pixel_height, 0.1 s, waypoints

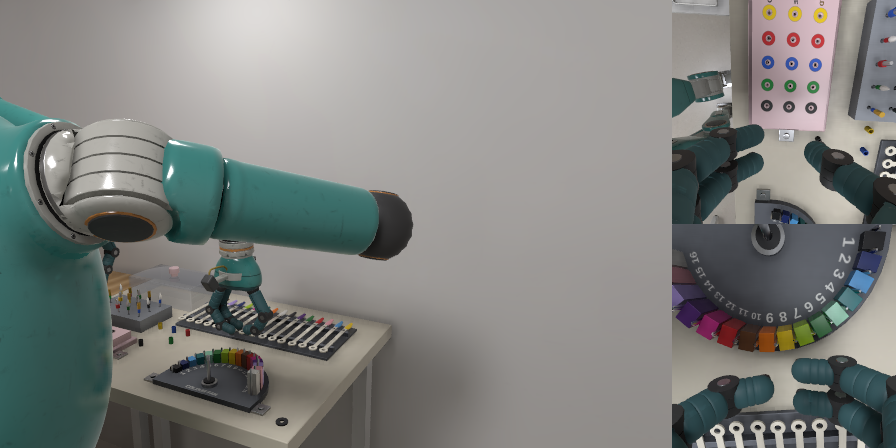R -164 416 883, 2 100 -1, -89 3 45, 11, tips 0 -15 130, 12 13 130, -12 13 131. L -439 331 915, -1 100 1, 42 0 91, 29, tips 0 24 146, 12 -22 147, -12 -22 147. Base. Camera 474, 0 23 97, 100 -1 0

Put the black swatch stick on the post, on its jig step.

R269313054498496500494t500502499i500498499m500497499 L091280143500500500500t500501499i500500500m500500500
